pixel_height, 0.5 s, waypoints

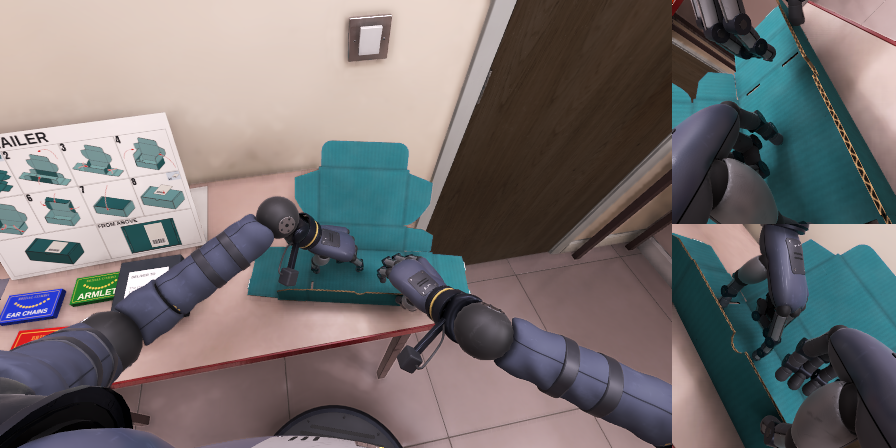R 114 596 268, -7 96 28, -53 -27 81, 35, tips 15 26 124, 21 76 125, 4 75 125, -12 76 122, -28 78 109. L 4 646 342, 0 100 8, -100 0 -4, 53, tips 15 -1 124, 15 -94 125, 6 -44 75, -10 -40 66, -21 -39 60. Base. Head 9 54. Camera 662, 0 81 58, 100 0 0

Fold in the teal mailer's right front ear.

R414306045474528526507t499493501i500500500m500500500r500500500l500500500 L335271003500501500485t499495501i501506501m500500500r500500500l500500500 B500500500
